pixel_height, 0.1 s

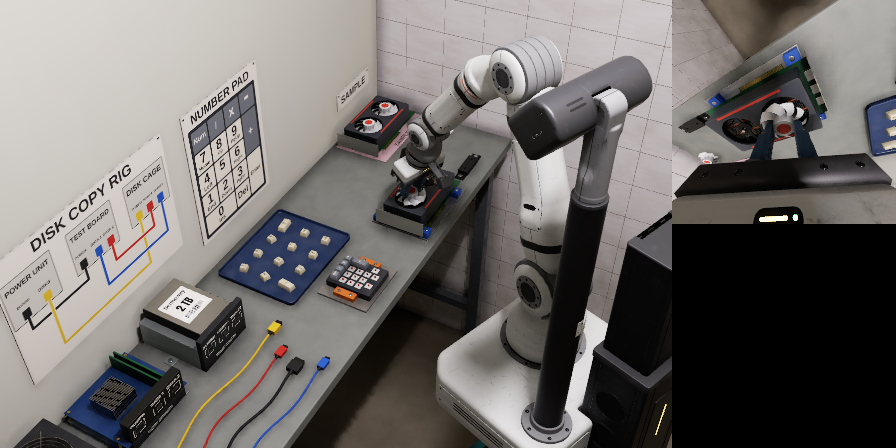R 118 1240 1544, -13 94 32, -82 8 -57, 28. Base. Camera 1328, -3 66 75, 100 4 0

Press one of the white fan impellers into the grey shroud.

R410188086499500500490
